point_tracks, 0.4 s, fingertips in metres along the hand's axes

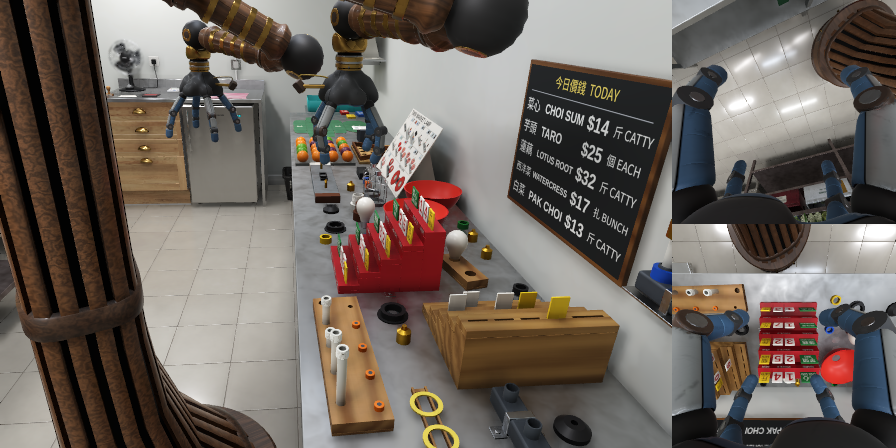R 25 -171 1090, -2 92 39, 63 -29 71, 134, tips 0 -77 179, 77 0 179, 0 77 179, -77 0 179. L -420 -302 1505, -2 92 39, 50 35 -79, 195, tips 0 110 179, 110 0 179, 0 -110 179, -110 0 179. Base. Camera 602, 2 -92 -39
0: (347.3, 96.3, 1.043)
1: (324.3, 155.7, 1.035)
2: (365.4, 143.5, 1.145)
3 thumb: (0.000, -0.077, 0.179)
4 index: (0.077, 0.000, 0.179)
5 middle: (0.000, 0.077, 0.179)
6 ring: (-0.077, 0.000, 0.179)
10: (200.5, 90.2, 1.457)
11: (213.6, 135.7, 1.419)
12: (195.1, 122.6, 1.590)
13 thumb: (0.000, 0.110, 0.179)
14 index: (0.110, 0.000, 0.179)
15 middle: (0.000, -0.110, 0.179)
16 ring: (-0.110, 0.000, 0.179)
base: (0.000, 0.000, 0.000)

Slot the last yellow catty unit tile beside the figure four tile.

0: (322.6, 94.7, 1.054)
1: (299.3, 153.3, 1.045)
2: (342.4, 141.8, 1.156)
3 thumb: (0.000, -0.076, 0.179)
10: (200.5, 90.1, 1.458)
11: (213.6, 135.6, 1.419)
12: (195.1, 122.5, 1.590)
